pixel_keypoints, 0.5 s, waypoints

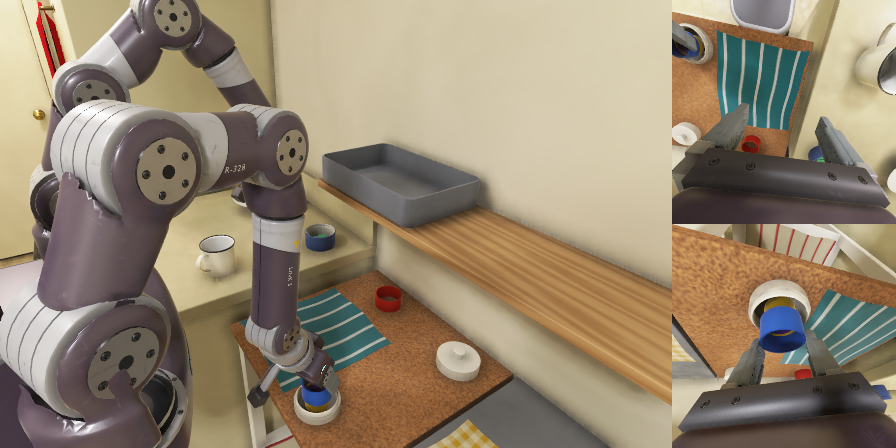R -33 288 766, 27 60 75, -83 -25 49, 57. L -123 33 904, 0 89 45, -53 -39 75, 94. Base. Camera 1473, 0 -89 -46

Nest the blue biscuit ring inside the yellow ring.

R461709517498753518468728513 L441446500 B500500500
